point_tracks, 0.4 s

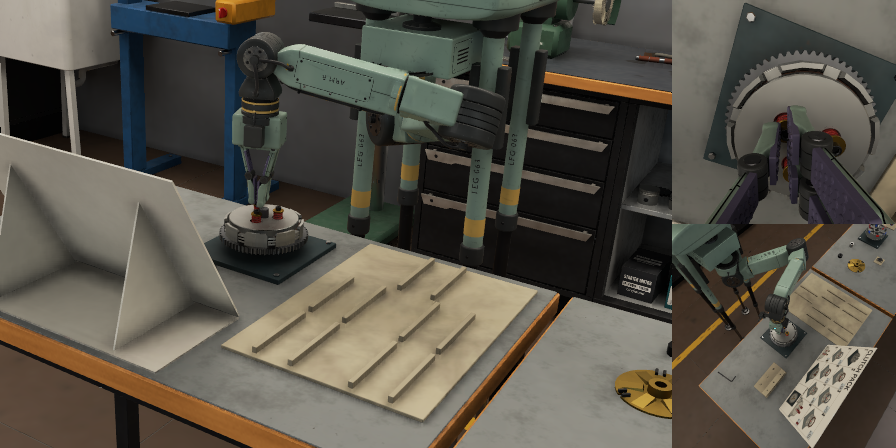R -137 -52 1573, -6 92 38, 98 12 -14, 5. Base. Camera 655, 5 -92 -38
0: (258.8, 127.4, 1.527)
1: (250.3, 192.4, 1.574)
2: (263.9, 194.0, 1.571)
base: (0.000, 0.000, 0.000)

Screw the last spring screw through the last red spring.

0: (259.0, 127.3, 1.528)
1: (254.4, 191.2, 1.581)
2: (260.1, 194.9, 1.566)
